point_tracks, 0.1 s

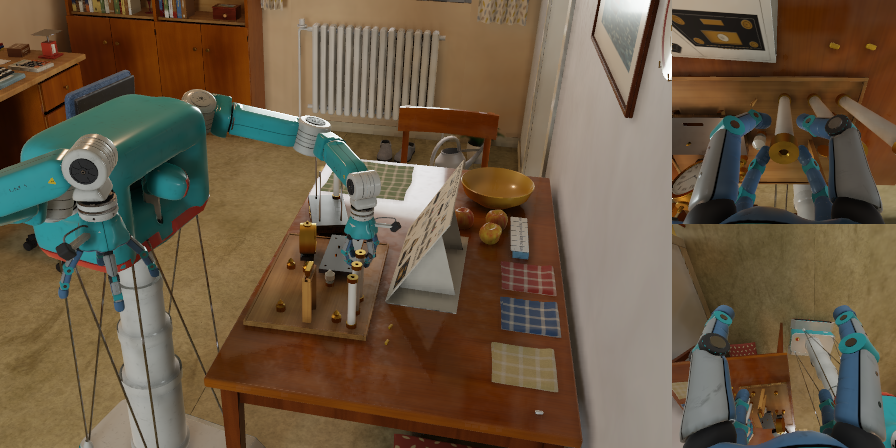R -371 94 1145, -2 87 48, -45 -44 77, 126, tips 0 -73 123, 72 0 123, 0 72 123, -72 0 123. L 62 90 1824, -3 87 49, 56 42 -71, 42, tips 0 27 123, 27 0 123, 0 -28 123, -27 0 123. Base. Camera 1847, 2 -88 -48
0: (98.5, 215.8, 1.087)
1: (118.3, 303.7, 1.089)
2: (100.4, 258.7, 1.202)
3: (0.000, -0.073, 0.123)
4: (0.072, 0.000, 0.123)
5: (0.000, 0.072, 0.123)
6: (-0.072, 0.000, 0.123)
10: (360.9, 217.1, 1.765)
11: (365.9, 262.7, 1.802)
12: (351.9, 252.0, 1.846)
13: (0.000, 0.027, 0.123)
14: (0.027, 0.000, 0.123)
15: (0.000, -0.028, 0.123)
16: (-0.027, 0.000, 0.123)
base: (0.000, 0.000, 0.000)

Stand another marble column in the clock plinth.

0: (98.4, 215.8, 1.087)
1: (118.2, 303.7, 1.089)
2: (100.3, 258.7, 1.202)
10: (360.8, 217.0, 1.765)
11: (365.8, 262.5, 1.802)
12: (352.0, 252.0, 1.845)
13: (0.000, 0.025, 0.123)
14: (0.025, 0.000, 0.123)
15: (0.000, -0.026, 0.123)
16: (-0.025, 0.000, 0.123)
